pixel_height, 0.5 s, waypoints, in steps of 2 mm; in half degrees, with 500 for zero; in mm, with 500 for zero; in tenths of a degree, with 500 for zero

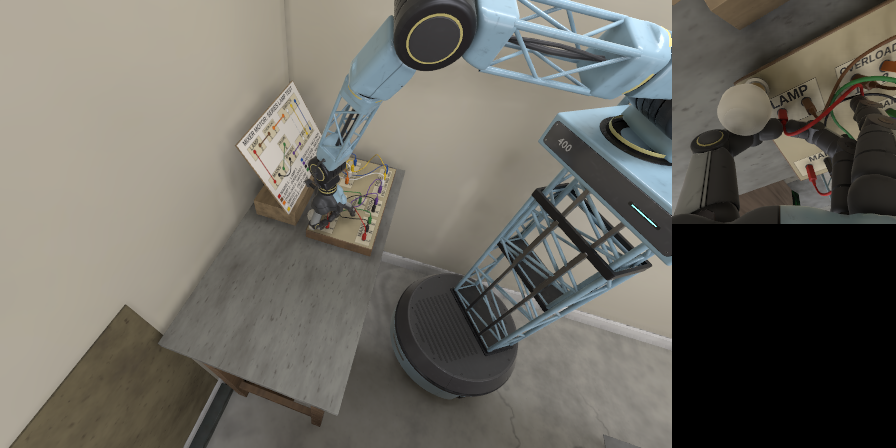R 23 855 672, 5 100 4, 72 -6 69, 1, tips 0 -14 156, 30 95 176, 0 11 159, -30 96 176. Base. Camera 1732, 5 79 61, 100 -6 0

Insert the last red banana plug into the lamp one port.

R328222439500500500553t500473503i500527483m500526502r500528482
